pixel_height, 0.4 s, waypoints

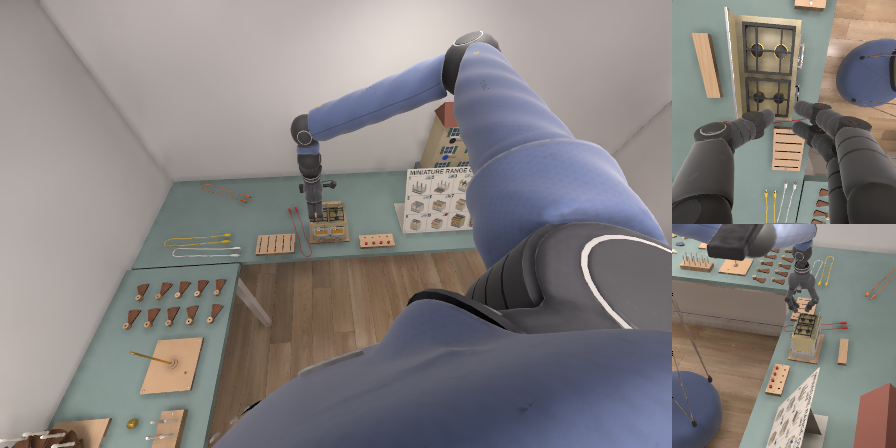R -81 749 632, 2 100 0, 8 0 -100, 24, tips 0 -24 177, 15 22 178, -15 22 178. Base. Camera 936, 0 80 61, 100 0 0

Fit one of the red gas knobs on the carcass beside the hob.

R315210193500500500500t500501500i500499500m500499500
